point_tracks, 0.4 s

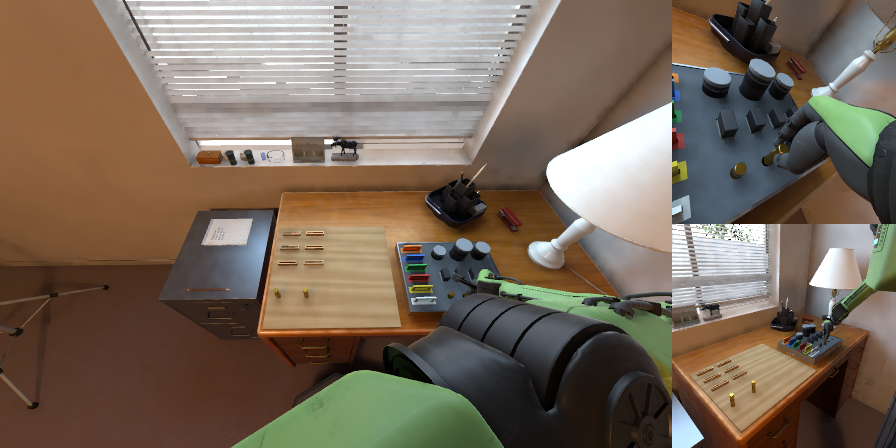R 443 214 776, 2 59 81, 71 -58 40, 7, tips 15 34 124, 24 57 126, 6 55 125, -10 43 55. Base. Head -28 52. Camera 842, 0 -62 -79
0: (490.1, 273.6, 0.679)
1: (469.6, 292.0, 0.771)
2: (473.6, 286.3, 0.781)
3: (0.015, 0.034, 0.124)
4: (0.024, 0.057, 0.126)
5: (0.006, 0.055, 0.125)
6: (-0.010, 0.043, 0.055)
base: (0.000, 0.000, 0.000)
head: (-0.488, 0.907)

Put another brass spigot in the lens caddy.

0: (488.4, 275.2, 0.687)
1: (468.8, 292.5, 0.780)
2: (471.8, 288.3, 0.788)
3: (0.016, 0.050, 0.119)
4: (0.021, 0.045, 0.122)
5: (0.006, 0.050, 0.122)
head: (-0.485, 0.907)
